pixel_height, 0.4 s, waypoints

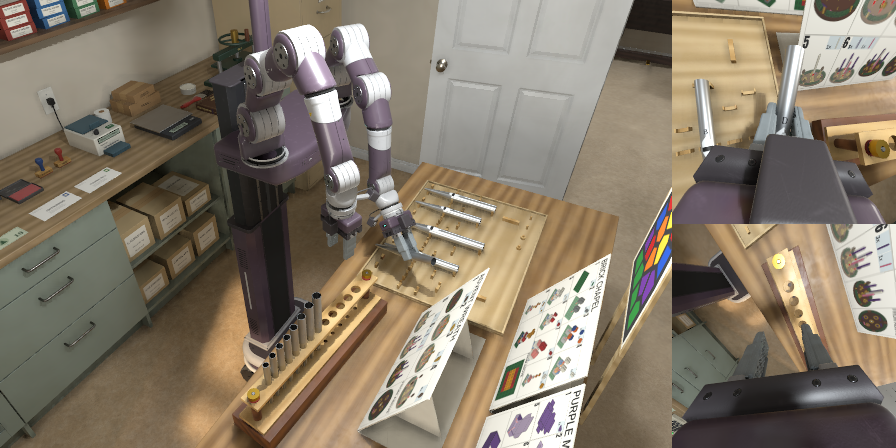R 9 826 916, -1 100 8, 67 6 -74, 48. L 217 997 1074, 39 70 -59, -75 -12 -64, 24. Base. Camera 1147, 0 63 77, 100 0 0

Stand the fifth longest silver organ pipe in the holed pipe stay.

R358215348516536498500 L399239208466536481494 B500500500
